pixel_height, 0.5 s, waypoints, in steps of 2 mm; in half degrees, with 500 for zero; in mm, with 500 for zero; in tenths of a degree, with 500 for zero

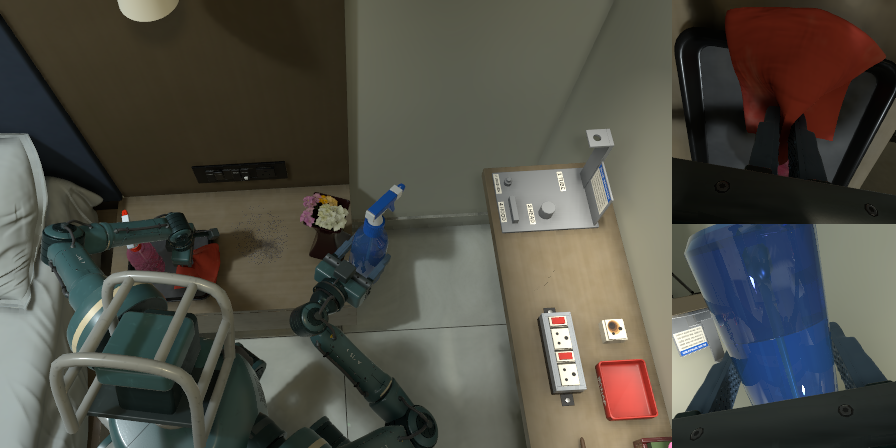R 30 1266 556, 59 20 79, -80 0 60, 70. L -466 1692 727, -8 100 2, -2 2 -100, 9. Base. Camera 2110, -3 90 44, 100 3 0

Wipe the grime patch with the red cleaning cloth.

R369249422500500500493 L211253214522545489496 B500500500
